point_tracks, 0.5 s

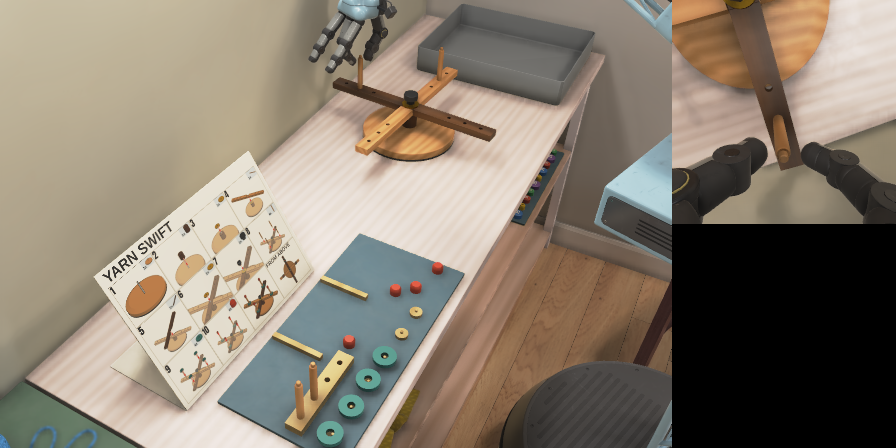R 60 -420 1743, -5 79 61, -79 34 -51, 27, tips 0 -26 176, 30 116 164, 0 24 178, -30 121 160. Base. Camera 1006, -1 -76 -65
0: (362.9, 6.3, 1.670)
1: (366.7, 51.5, 1.755)
2: (351.9, 55.7, 1.731)
3: (0.000, -0.026, 0.176)
4: (0.030, 0.116, 0.164)
5: (0.000, 0.024, 0.178)
6: (-0.030, 0.121, 0.160)
base: (0.000, 0.000, 0.000)

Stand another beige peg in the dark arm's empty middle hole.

0: (361.3, -8.0, 1.582)
1: (365.3, 40.4, 1.667)
2: (350.0, 44.6, 1.644)
4: (0.030, 0.125, 0.157)
5: (0.000, 0.023, 0.178)
6: (-0.030, 0.124, 0.157)
